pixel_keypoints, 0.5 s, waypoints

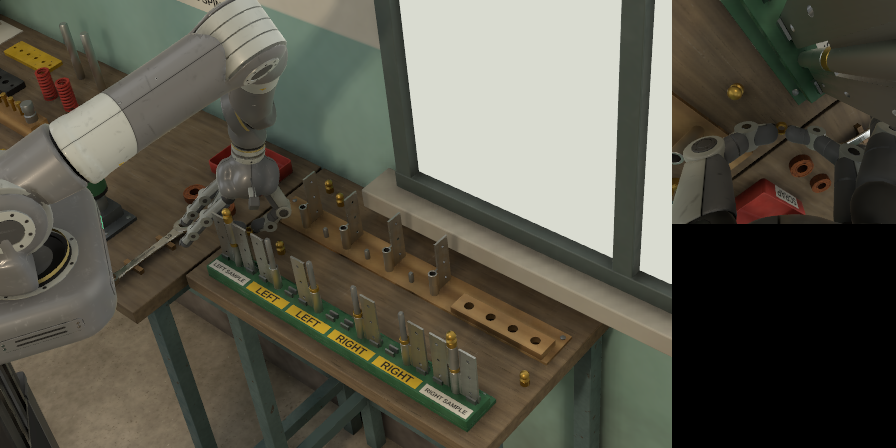R -167 11 2066, -6 76 64, -99 3 -14, 8, tips 0 -20 158, 30 114 165, 0 12 159, -30 113 166. Camera 1365, -14 -74 -65

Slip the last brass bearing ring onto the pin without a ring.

R404373452409454453398456453t500506498i500488508m500491496r500489507
